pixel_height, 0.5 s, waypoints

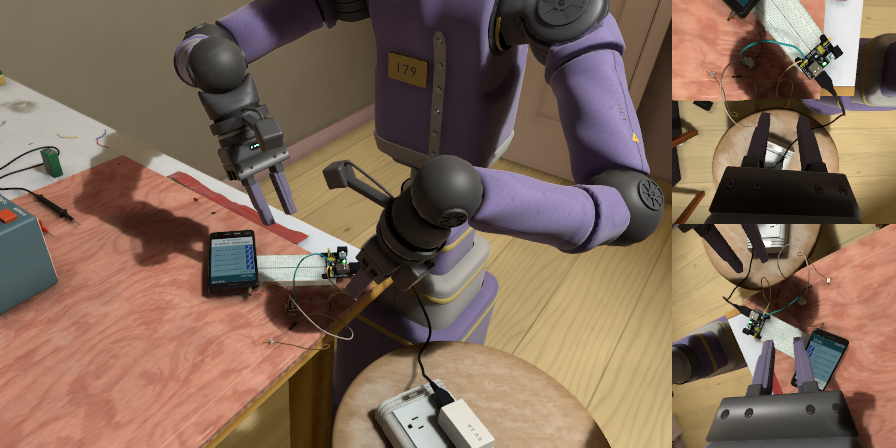R -60 364 548, 37 88 -29, -79 14 -59, 20. L 49 413 479, -33 89 32, 70 0 72, 30. Camera 477, 2 57 82, 100 -3 0

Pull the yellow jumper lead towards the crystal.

R276209113 L354293032500500500495
